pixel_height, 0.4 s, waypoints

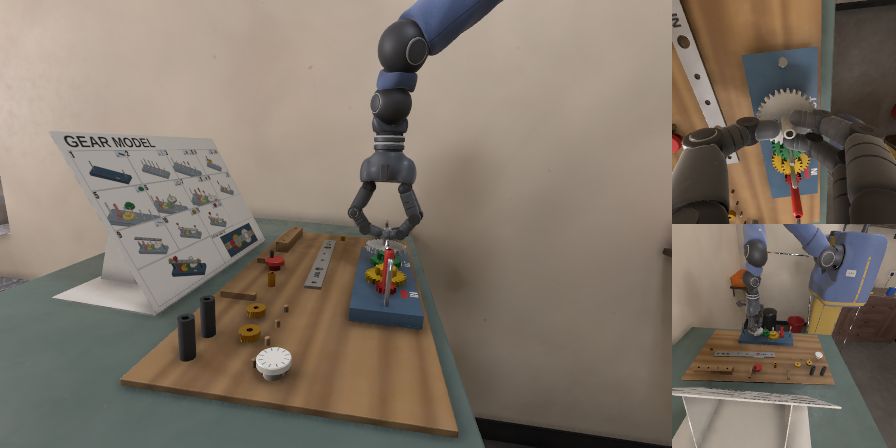R 112 185 662, 4 100 -1, 95 -4 -30, 6, tips 0 -16 158, 15 15 160, -15 10 159. Base. Camera 272, 1 24 97, 100 -6 0

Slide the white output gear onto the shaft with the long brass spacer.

R383237088500500500527t500489500i500513499m500519500 B500500500
